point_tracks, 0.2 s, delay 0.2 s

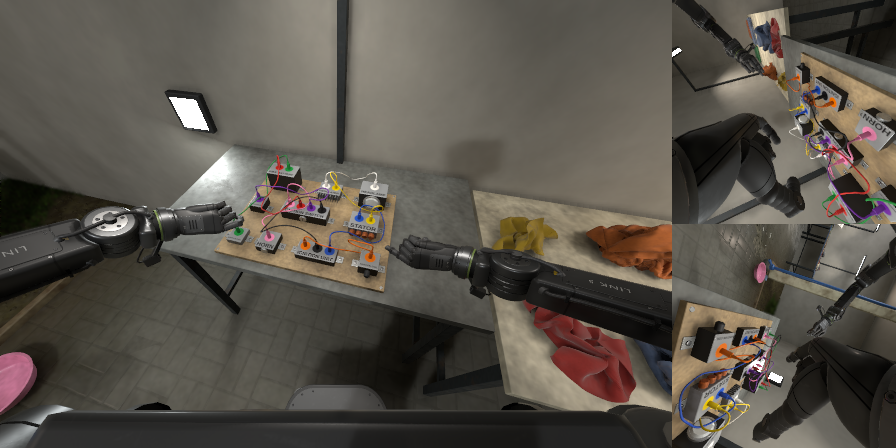R 171 49 536, -25 -39 88, -96 19 -19, 60, tips 13 -10 103, 13 88 104, 5 37 62, -8 34 56, -18 33 50. L -260 -22 540, 12 -34 93, -99 -11 9, 31, tips 13 -9 92, 13 -69 92, 6 -37 62, -8 -34 55, -18 -33 50. Base. Head 0 50. Camera 622, 0 -64 -77
0: (439.4, 273.0, 0.430)
1: (421.2, 239.9, 0.544)
2: (390.8, 246.7, 0.529)
3: (0.013, -0.010, 0.103)
4: (0.013, 0.088, 0.104)
5: (0.005, 0.037, 0.062)
6: (-0.008, 0.034, 0.056)
7: (-0.018, 0.033, 0.050)
10: (191.2, 232.9, 0.428)
11: (217.2, 212.9, 0.542)
12: (237.3, 215.2, 0.538)
13: (0.013, -0.009, 0.092)
14: (0.013, -0.069, 0.092)
15: (0.006, -0.037, 0.062)
16: (-0.008, -0.034, 0.055)
17: (-0.018, -0.033, 0.050)
base: (0.000, 0.000, 0.000)
head: (0.001, 0.873)

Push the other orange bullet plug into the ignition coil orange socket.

0: (498.8, 266.6, 0.385)
1: (456.8, 235.3, 0.502)
2: (428.5, 248.1, 0.480)
3: (0.014, -0.010, 0.104)
4: (0.013, 0.089, 0.103)
7: (-0.017, 0.033, 0.050)
10: (191.2, 232.9, 0.428)
11: (217.1, 212.9, 0.542)
12: (237.5, 215.3, 0.537)
13: (0.013, -0.008, 0.092)
head: (-0.002, 0.874)
